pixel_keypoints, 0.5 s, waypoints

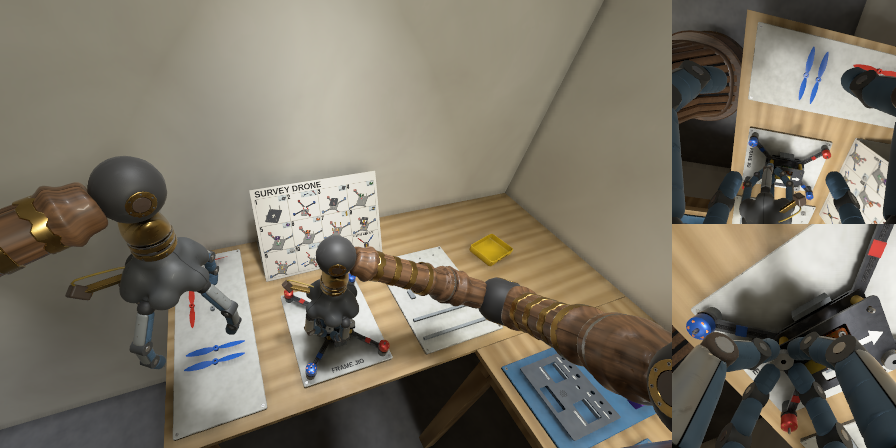R -16 271 838, -6 73 68, 84 -33 43, 19, tips 0 -20 179, 19 0 180, 1 19 178, -20 0 178. L -271 166 584, -6 74 67, -97 -20 13, 150, tips 0 85 179, 85 0 179, 0 -85 179, -85 0 179. Base. Camera 852, 6 -73 -68

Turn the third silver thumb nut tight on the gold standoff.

R495614498489664489497641508t500495500i506500499m499505500r495500500 L332572500309618500395652499t500500500i500500500m500500500r500500500 B500500500
